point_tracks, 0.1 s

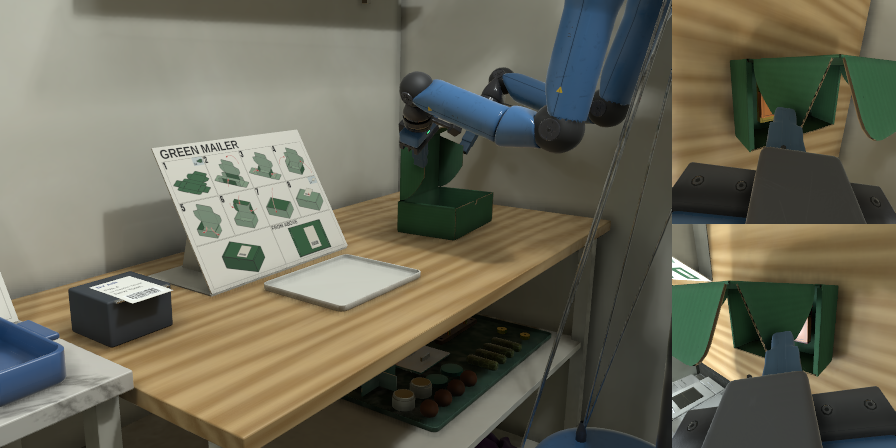R 347 -205 1869, -51 85 -16, 32 36 88, 0. L 203 -152 1656, 13 62 78, 58 -68 45, 0. Base. Camera 1255, 0 -97 -24
0: (483.8, 110.9, 1.888)
1: (462.4, 145.5, 1.860)
2: (463.5, 148.9, 1.877)
10: (417.6, 123.2, 1.563)
11: (421.7, 156.9, 1.660)
12: (417.3, 162.3, 1.651)
base: (0.000, 0.000, 0.000)

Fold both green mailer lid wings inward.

0: (490.0, 110.8, 1.897)
1: (468.7, 145.3, 1.869)
2: (469.8, 148.6, 1.886)
10: (417.7, 125.2, 1.541)
11: (422.4, 158.4, 1.640)
12: (418.0, 164.0, 1.631)
